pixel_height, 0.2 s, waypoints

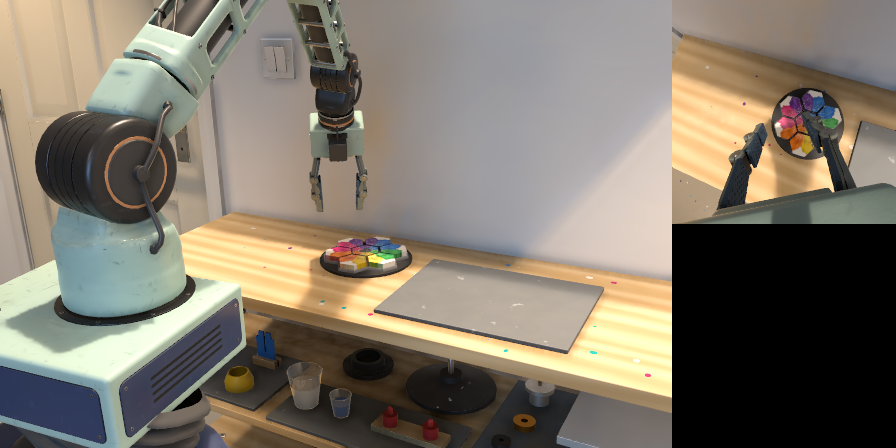R -12 401 1326, -1 92 39, 100 0 3, 64. Camera 531, -1 32 95, 100 5 0

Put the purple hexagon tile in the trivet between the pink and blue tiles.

done
